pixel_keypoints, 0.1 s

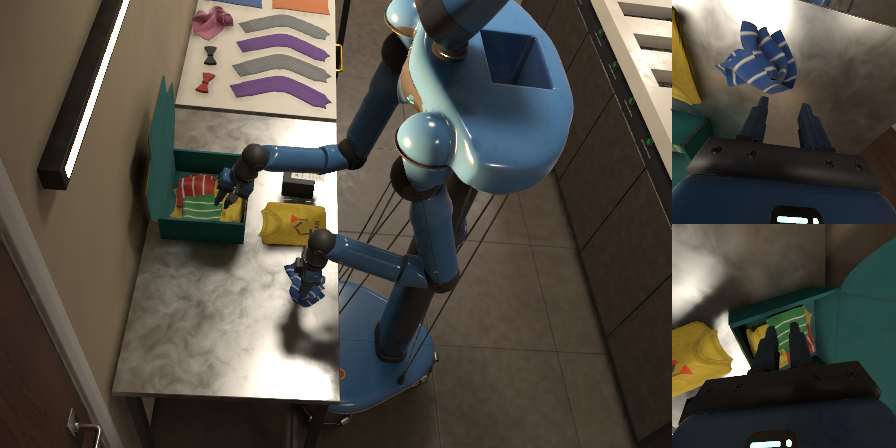R -338 -65 1841, -53 52 68, -85 -32 -42, 19. L -93 169 1793, -25 53 81, 3 84 -54, 43. Base. Camera 1653, 13 -60 -79

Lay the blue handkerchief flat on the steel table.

R403432500 L480558507470602506473575507 B500500500
